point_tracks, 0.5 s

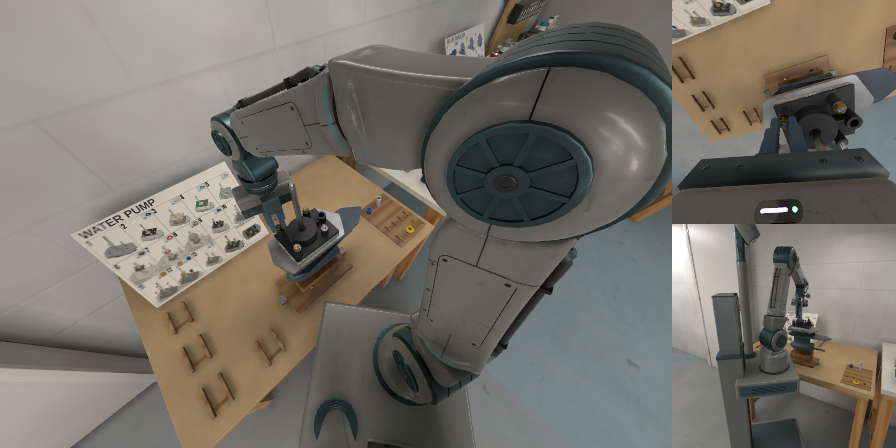R -136 2 521, 5 65 76, 86 -41 29, 12. Base. Head 9 55. Camera 739, 0 -58 -82
0: (261.0, 183.4, 0.430)
1: (269.8, 226.6, 0.516)
2: (283.0, 220.8, 0.526)
base: (0.000, 0.000, 0.000)
head: (0.153, 0.958)

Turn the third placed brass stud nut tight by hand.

0: (257.1, 186.7, 0.425)
1: (272.8, 232.3, 0.508)
2: (280.2, 216.0, 0.534)
